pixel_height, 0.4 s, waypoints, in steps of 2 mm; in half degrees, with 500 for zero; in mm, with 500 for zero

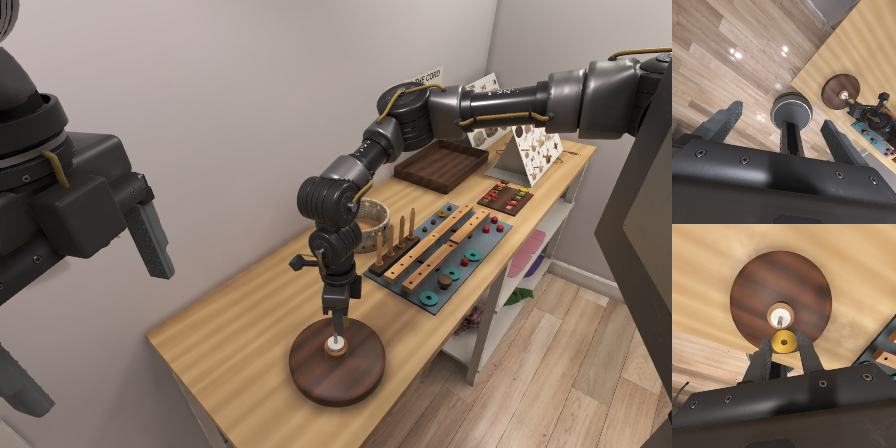R -23 605 512, -1 100 0, 13 0 99, 34. L -178 201 177, 0 100 0, 28 0 96, 110. Camera 1552, -3 58 82, 100 5 0

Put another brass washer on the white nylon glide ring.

R333324465500500500466 L104318676
